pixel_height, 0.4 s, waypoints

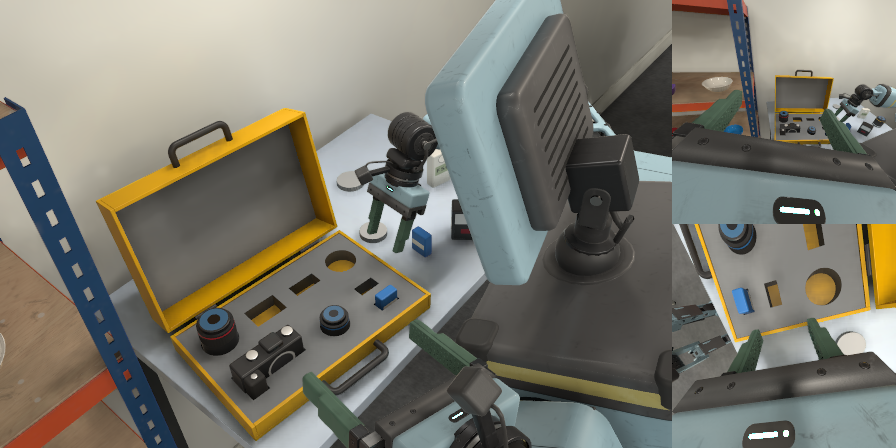R 24 843 945, -28 93 -22, -63 0 78, 64. L -9 472 365, -60 9 80, 80 17 58, 110. Base. Camera 961, -6 65 76, 100 8 0

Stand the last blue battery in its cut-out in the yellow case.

R418217099501501498500 L370360488 B500500500
